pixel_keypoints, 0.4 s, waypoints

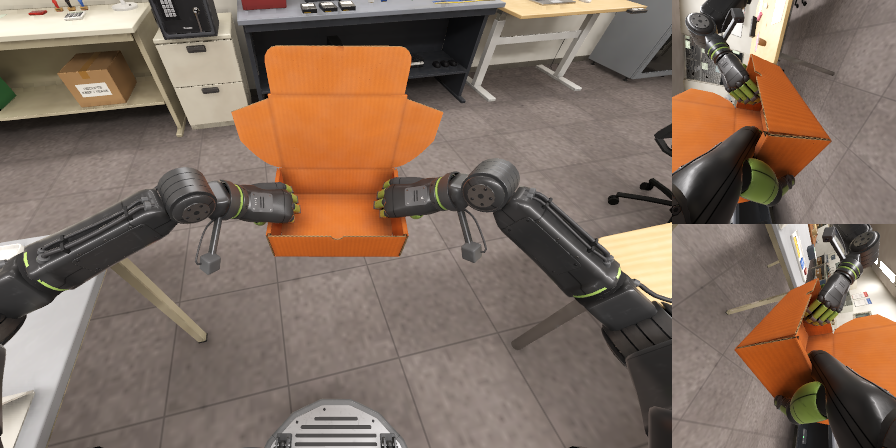R 131 -25 618, 2 10 100, -100 0 2, 3, tips 15 42 124, 19 60 124, 4 61 123, -13 60 121, -27 61 109. L -122 -14 609, -5 10 99, -100 6 -6, 3, tips 15 -37 123, 21 -54 125, 4 -56 124, -12 -58 120, -27 -63 109. Base. Head 0 50. Camera 1363, 0 -64 -77

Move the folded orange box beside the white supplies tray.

R571468501562482501555482501t502533481i501480491m500494497r501493497l499500500 L433477502440490501448489501t504466482i499523487m500508496r500503499l500500500 B600519588 E501500
